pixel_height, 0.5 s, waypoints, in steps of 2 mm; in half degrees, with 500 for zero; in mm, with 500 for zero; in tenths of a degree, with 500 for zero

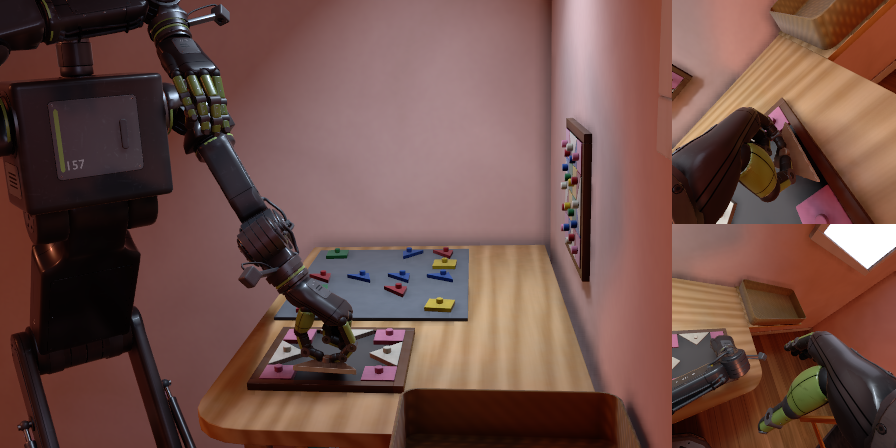R -212 113 1229, 0 100 0, 56 0 -83, 96, tips 15 -12 123, 21 106 124, 4 106 125, -13 107 122, -28 104 102. L -40 500 1169, 0 100 1, -96 -1 29, 3, tips 17 -33 106, 19 -57 108, 7 -45 63, -10 -43 56, -22 -42 51. Base. Camera 1311, -1 23 97, 100 6 0

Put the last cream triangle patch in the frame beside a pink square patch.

R204123599500500500500 L328367401500500500497t500497498i501505497m500500500r500501500l500500500 B500500500
